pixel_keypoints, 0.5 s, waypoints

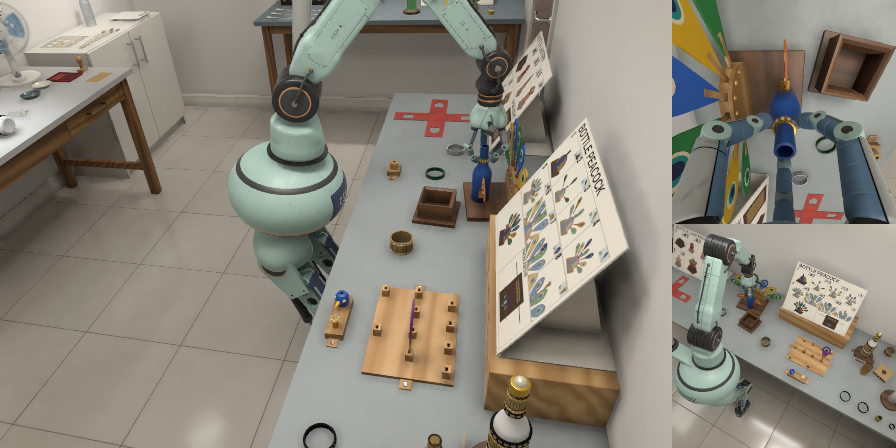R 396 -182 1407, 8 81 58, -79 -31 54, 34, tips 0 -25 146, 22 12 146, -21 12 146. Base. Camera 1650, -8 -80 -59

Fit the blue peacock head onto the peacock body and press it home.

R650326493659393491635385496t500493500i506504500m494503500
